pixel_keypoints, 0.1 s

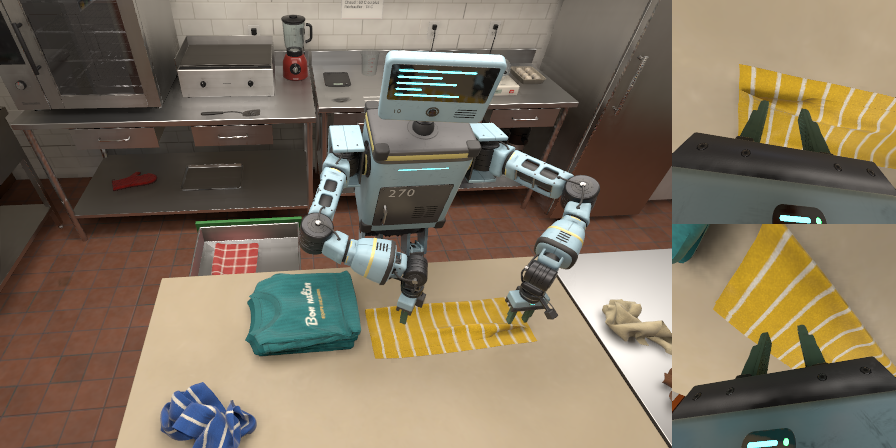R 224 292 1318, -3 76 65, 44 -58 69, 38. L 582 304 1314, -2 75 66, -99 7 -11, 42. Base. Camera 2004, 3 -75 -67

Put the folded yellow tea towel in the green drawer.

R576595506566642503574619507 L688605497667640500686641494 B500500500
